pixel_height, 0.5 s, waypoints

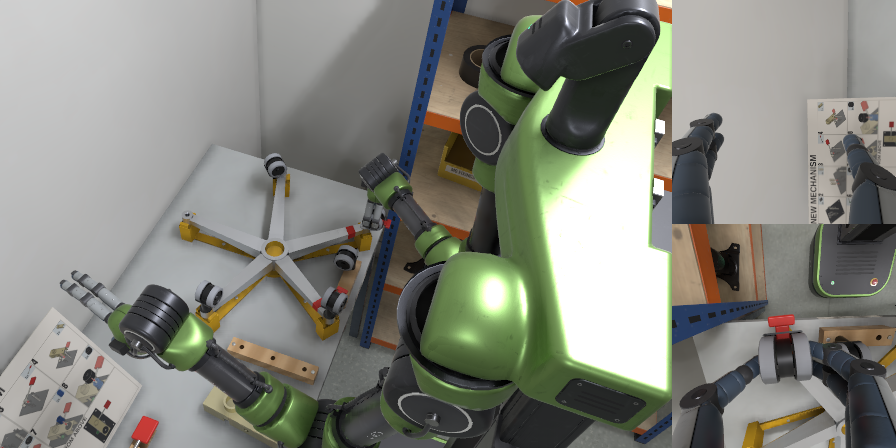R 187 1237 1018, -1 100 -2, -27 -3 -96, 40, tips 0 -27 144, 12 30 147, -12 30 147. L -343 940 532, -74 43 51, 35 90 -25, 126, tips 0 75 145, 12 -74 147, -12 -74 147. Base. Camera 1371, 6 78 62, 100 -7 0

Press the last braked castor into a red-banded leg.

R374210152500500500510t500495500i500505500m500505500 L096312430 B500500500
